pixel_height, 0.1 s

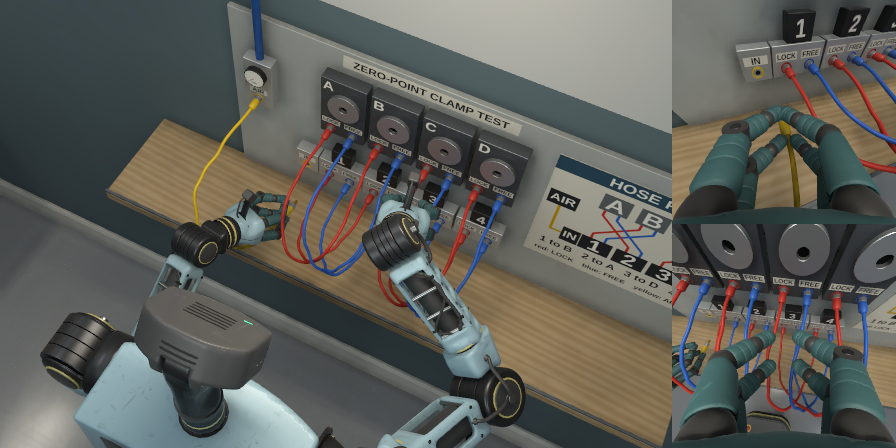R 154 1237 795, 22 69 69, 95 0 -31, 16, tips 19 -16 131, 19 16 131, -19 17 131, -19 -17 131. L -81 1438 928, 66 42 63, 69 0 -72, 0, tips 19 2 131, 19 -7 133, -19 -3 132, -19 14 134. Base. Camera 1559, 2 85 53, 100 -2 0

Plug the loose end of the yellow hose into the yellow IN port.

R409211322500500500500t500500500i500500500m500501500r500500500 L286188150501477500500t500468475i500548454m500545455r500450456 B500500500
